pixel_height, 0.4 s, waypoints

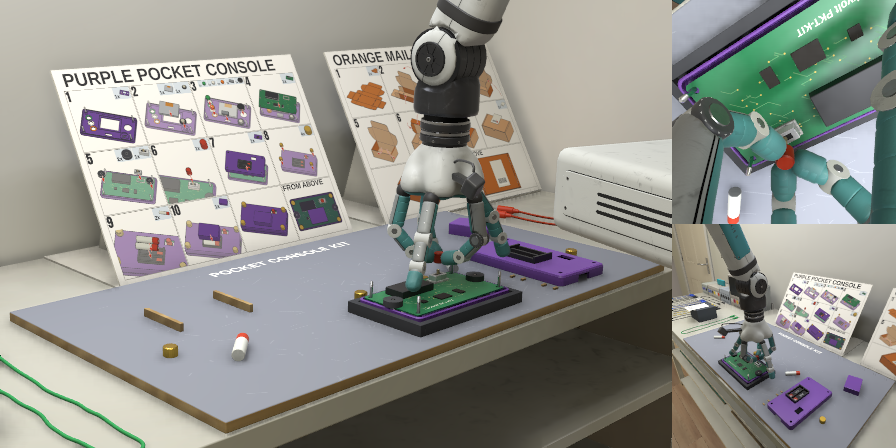R 135 369 1260, 0 100 0, -77 0 64, 9, tips 0 -12 132, 100 -33 140, 8 10 132, -7 10 132, -98 -32 141. Base. Camera 424, 1 25 97, 100 -2 0

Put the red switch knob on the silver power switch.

R437266049500499500491t500502498i504499497m498498498r502498499l501500500 B500500500
